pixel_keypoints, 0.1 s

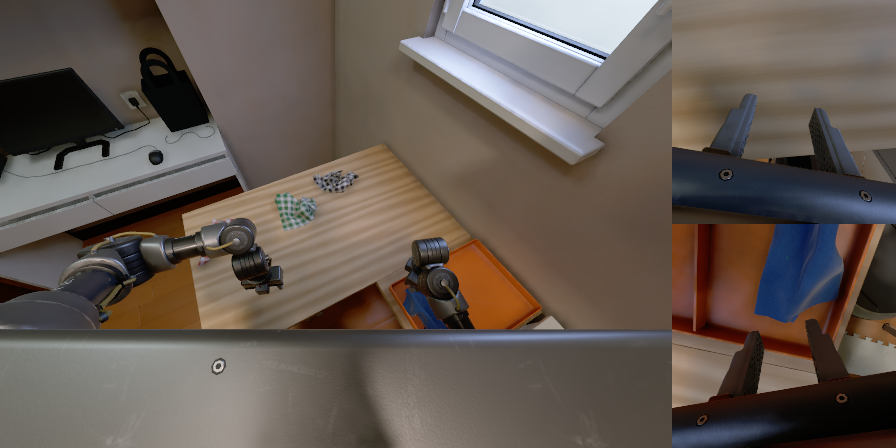R 263 195 740, 12 59 80, -61 67 -41, 40. L -215 209 744, 0 53 85, 99 -11 7, 50. Base. Head 0 58. Camera 824, 0 -53 -85

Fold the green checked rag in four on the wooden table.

R583558507579571508573592506 L424574500 B500500500
